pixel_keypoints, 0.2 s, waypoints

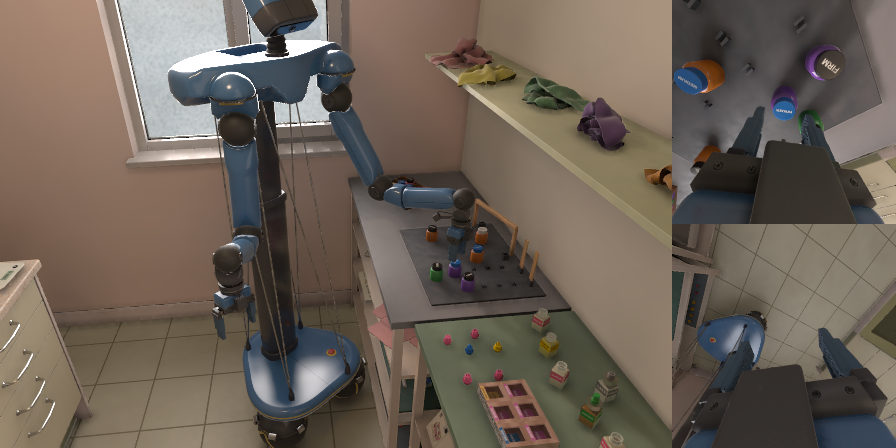R -287 294 1414, 2 90 44, -70 33 -63, 94. L 437 109 1770, 2 86 50, -65 39 -65, 54. Base. Camera 1947, -2 -87 -50

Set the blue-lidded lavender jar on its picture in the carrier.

R396598500 L622505503 B500500500
